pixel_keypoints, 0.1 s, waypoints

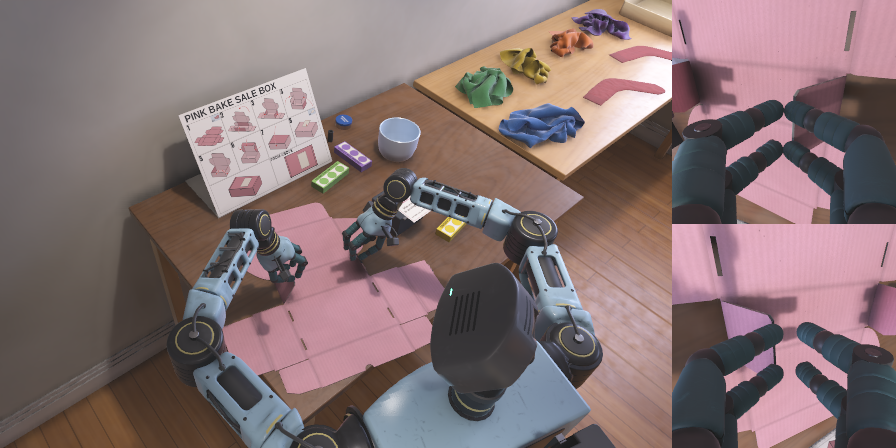R 52 69 1319, -45 72 53, -80 -5 -60, 9, tips 19 -8 128, 19 18 131, -19 18 131, -19 -8 128. L -107 114 1264, 32 51 80, -85 52 1, 0, tips 18 8 127, 19 -8 128, -19 -8 128, -19 7 127. Base. Camera 1093, 7 -68 -73

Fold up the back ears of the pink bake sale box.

R529507514514557516501556510t500486504i500500500m500500500r500485504 L448543530459582528475568528t500517506i500490504m500491503r500515505 B500500500
